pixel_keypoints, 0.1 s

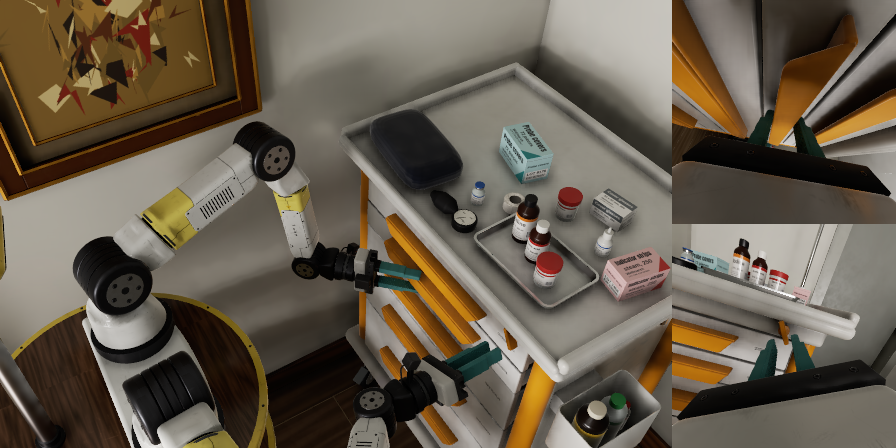R 296 248 1367, 86 -37 34, 43 19 -89, 26. L 186 135 1670, 96 19 -20, -2 -69 -72, 36. Camera 2157, -2 -69 -72

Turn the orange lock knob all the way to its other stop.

R611724506653677506667690506 L528567500578579508577587492
